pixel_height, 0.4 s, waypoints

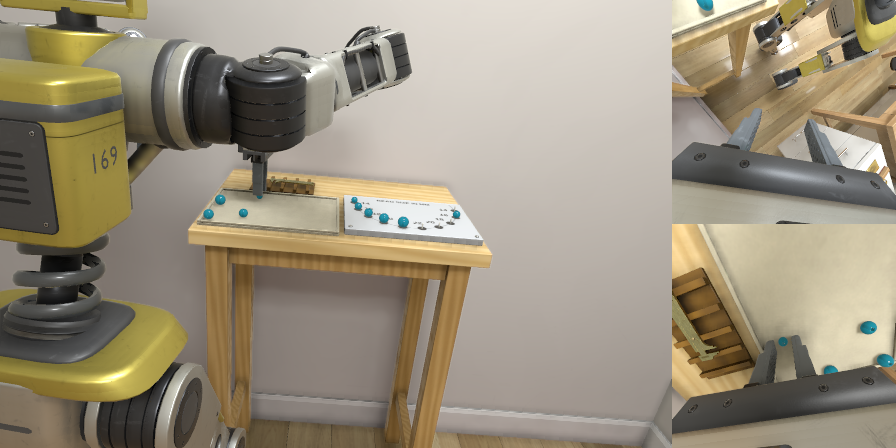R -138 332 987, 1 100 0, -9 0 -100, 23. L -410 253 952, 5 88 -47, -68 -32 -66, 60. Base. Camera 358, 3 38 93, 100 -9 0

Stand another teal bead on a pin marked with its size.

R259192014500500500500 L123144105 B500500500
